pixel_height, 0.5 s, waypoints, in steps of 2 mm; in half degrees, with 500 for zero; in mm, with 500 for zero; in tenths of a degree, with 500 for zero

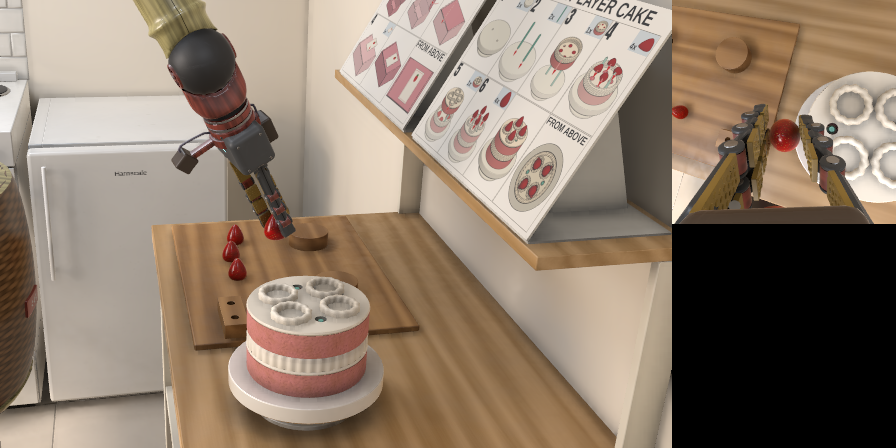R -64 478 1175, 34 88 34, 51 14 -85, 30. Base. Camera 1611, 2 38 92, 100 -4 0

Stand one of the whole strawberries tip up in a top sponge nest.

R321246571499536499497
